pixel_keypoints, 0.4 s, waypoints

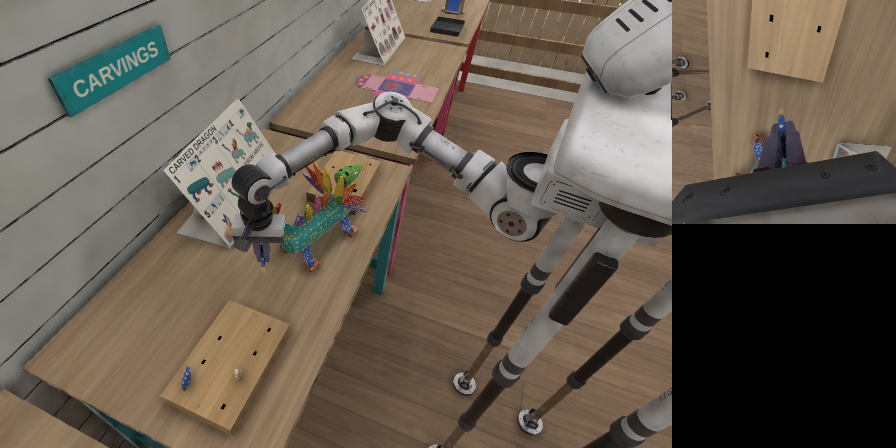R -176 77 950, -4 70 71, -100 -2 -4, 7. Base. Camera 933, 2 -69 -72

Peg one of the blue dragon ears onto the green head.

R464408557469463555462466550 B500500500
